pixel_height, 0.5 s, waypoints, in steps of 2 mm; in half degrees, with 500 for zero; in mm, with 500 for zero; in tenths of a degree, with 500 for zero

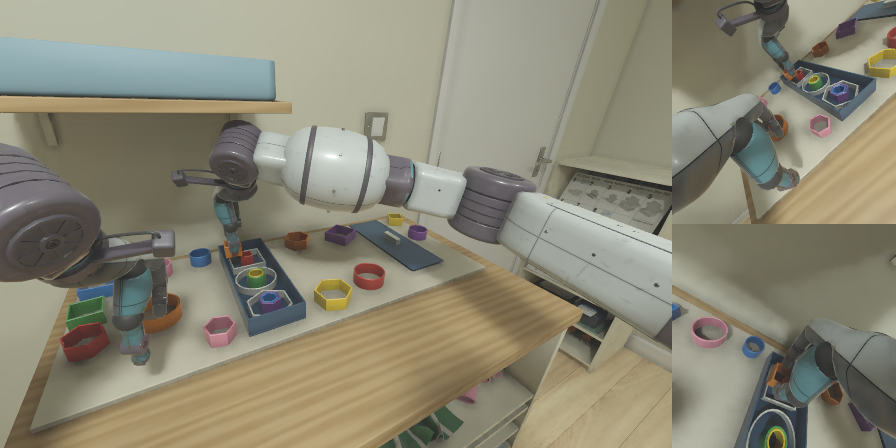R -228 323 616, 1 100 0, -41 0 91, 16, tips 21 32 153, 23 83 155, 9 53 81. L -254 315 331, 0 100 0, 25 0 -97, 45, tips 22 -13 153, 22 -102 155, 9 -54 93. Base. Camera 1288, 1 40 91, 100 -4 0

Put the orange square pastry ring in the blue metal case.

R243237482500490500485t501509498i501490498m500503498 L149325486499502500501t500500500i500499500m500500500 B500500500
